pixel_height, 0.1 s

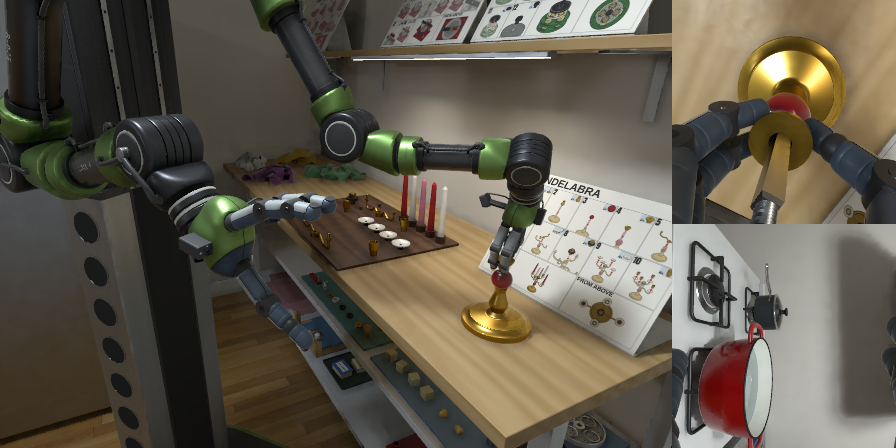R -29 193 364, 81 14 -56, 12 -99 -8, 126, tips 0 -75 146, 12 74 147, -12 74 147. L 348 388 794, -16 99 3, 66 9 75, 20, tips 0 19 146, 12 -18 146, -12 -18 147. Base. Camera 535, 0 36 93, 100 0 0

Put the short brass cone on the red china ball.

R305275342500500500500t500500500i500500500m500500500 L502263144500500500501t500501500i500499500m500499500 B500500500
